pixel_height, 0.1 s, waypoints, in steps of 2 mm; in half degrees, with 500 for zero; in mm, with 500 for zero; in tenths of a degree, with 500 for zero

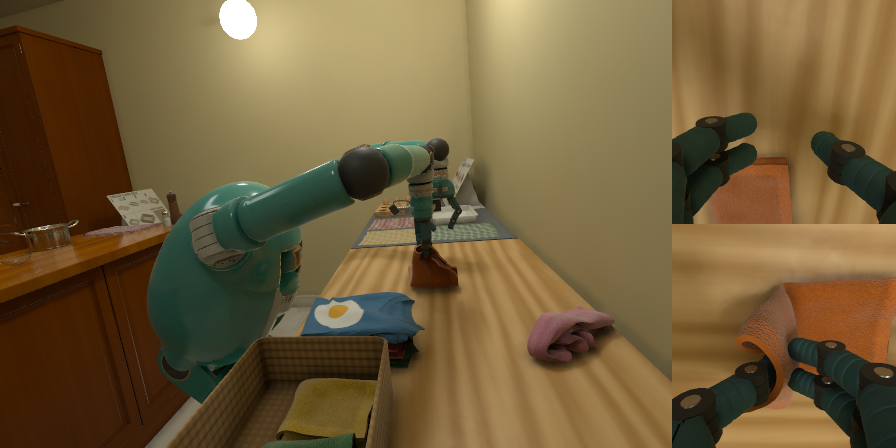R 201 269 917, 1 100 6, 15 -6 99, 0, tips 0 -7 146, 12 11 147, -12 9 147. L 305 256 1125, -1 100 0, 97 1 -23, 36, tips 0 27 145, 12 -26 147, -12 -26 147. Base. Camera 1156, -2 18 98, 99 12 0

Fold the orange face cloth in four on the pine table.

R424249443500500500499t500517491i500486494m500487495 L441224450500500500499t500500500i500500500m500498500 B500500500
